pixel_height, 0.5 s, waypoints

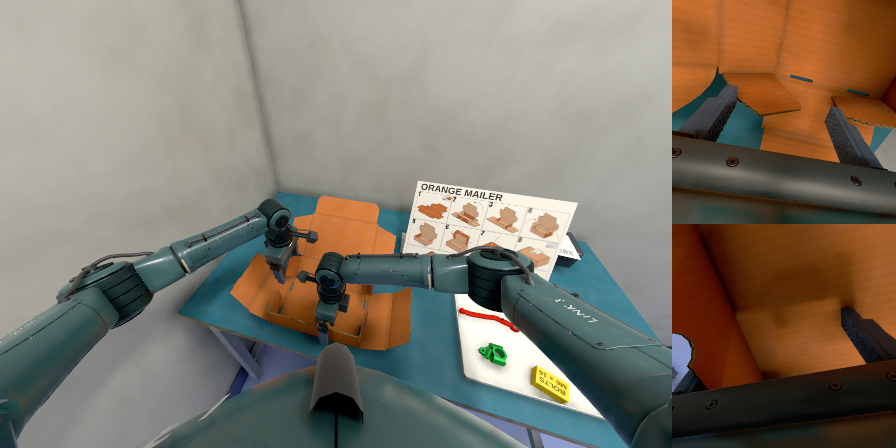R -14 611 287, -2 100 -6, 28 7 96, 110. L -143 542 418, 1 100 6, -27 6 -96, 91. Base. Head 0 42. Camera 630, 0 67 75, 100 0 0

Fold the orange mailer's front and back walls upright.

R330319012497500501501 L282279084494500501499 B500500500 E501500
